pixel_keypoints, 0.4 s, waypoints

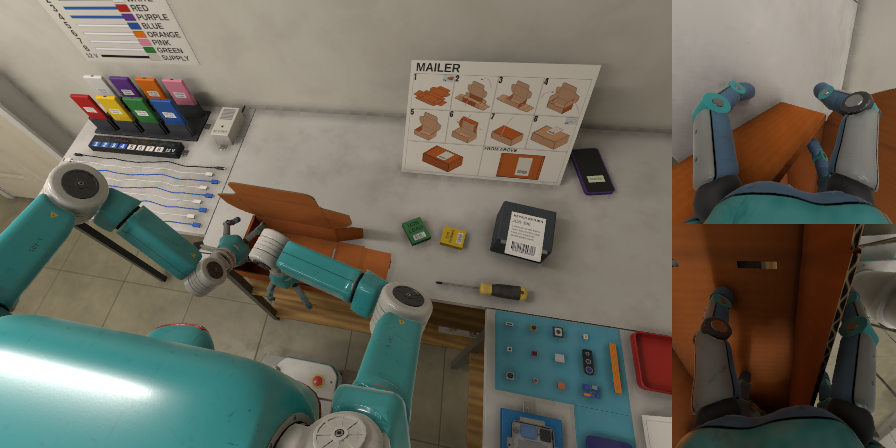R -105 149 945, 14 45 88, -85 52 -13, 126, tips 0 -72 124, 73 0 123, 0 73 123, -73 0 123. L -234 29 992, 24 -41 88, -60 -78 -20, 84, tips 0 49 123, 48 0 124, 0 -49 123, -51 0 123. Base. Camera 1653, -13 -47 -87

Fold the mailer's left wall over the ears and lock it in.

R450561515486566514437610508t500501500i500500500m500500500r499500500 L391529483401487503426538485t500502500i502500500m500497500r501500500 B500500500
